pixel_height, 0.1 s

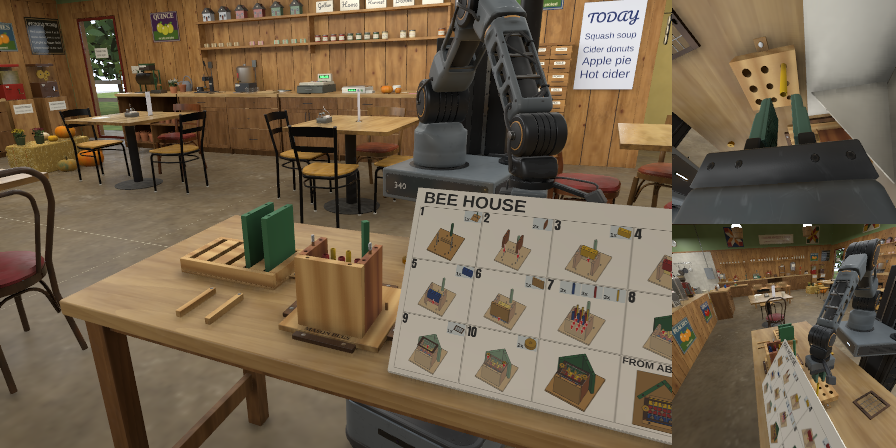R 322 310 764, 0 100 0, -42 0 -91, 20. Base. Camera 468, -1 33 94, 100 3 0

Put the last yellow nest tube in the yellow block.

R523243156500500500500 B500500500
